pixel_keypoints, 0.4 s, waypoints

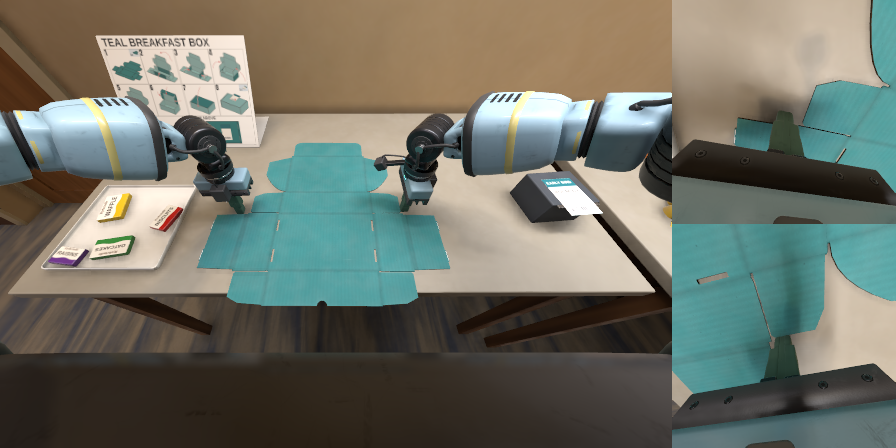R 184 -47 603, 1 57 82, -1 -82 57, 0. L -257 -41 599, 1 58 81, 100 -2 0, 0. Base. Head 0 55. Camera 479, 0 -57 -82

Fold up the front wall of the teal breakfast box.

R575427424564493422559464460 L388419455418473463396473462 B500500500
